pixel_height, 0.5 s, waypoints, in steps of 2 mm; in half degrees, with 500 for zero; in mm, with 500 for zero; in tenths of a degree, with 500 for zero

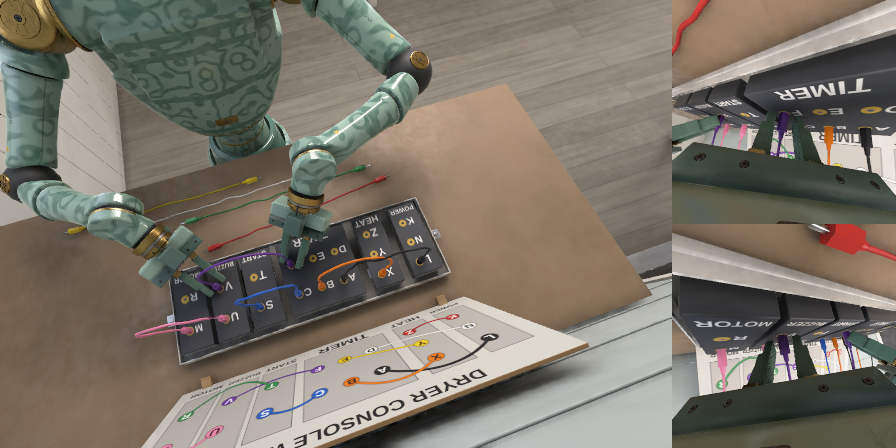R -259 634 123, 67 59 -46, 57 0 82, 24. L -103 635 174, -25 71 -66, 94 1 -35, 24. Base. Camera 1534, -2 93 37, 100 2 0

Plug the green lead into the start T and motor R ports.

R171249487513496544500 L306213485542541491500 B500500500
